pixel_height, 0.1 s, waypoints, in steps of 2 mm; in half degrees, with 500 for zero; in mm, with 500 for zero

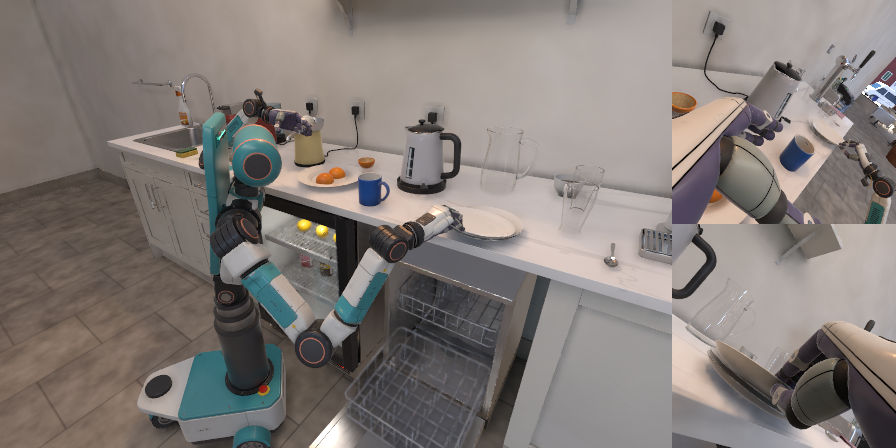R 284 462 835, 70 59 40, 51 -81 29, 0, tips 16 46 119, 21 58 122, 5 58 123, -12 59 118, -28 56 107. L -163 279 1274, 31 33 -89, -94 -3 -34, 93, tips 15 10 122, 21 -103 119, 4 -105 123, -13 -106 119, -28 -102 98. Camera 1232, -2 47 88, 100 5 0

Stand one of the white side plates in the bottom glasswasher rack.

R448226385501500499500t502522488i499482493m500489495r500498499l500500500 L293128476500500500500
